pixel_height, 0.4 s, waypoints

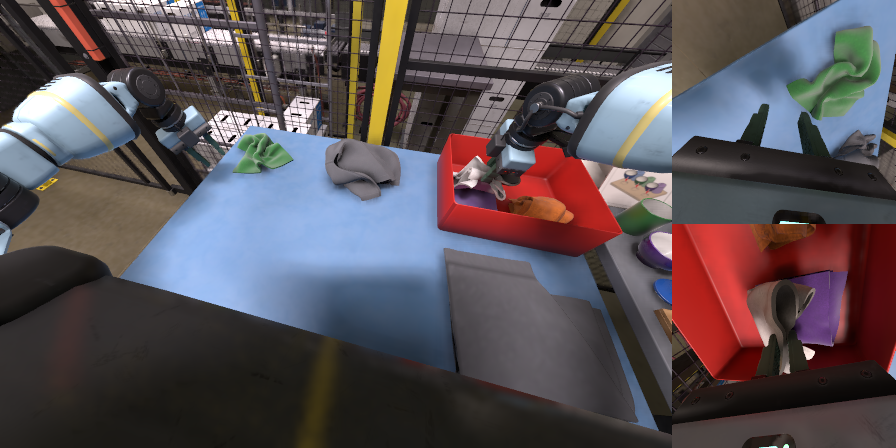R 383 388 431, 5 97 22, -22 23 -95, 13. L -351 408 529, 25 95 19, 77 -32 56, 42. Base. Head 14 54. Camera 501, 0 81 58, 100 0 0

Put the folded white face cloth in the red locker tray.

R483184093489500503495 L212155093500500500499 B500500500
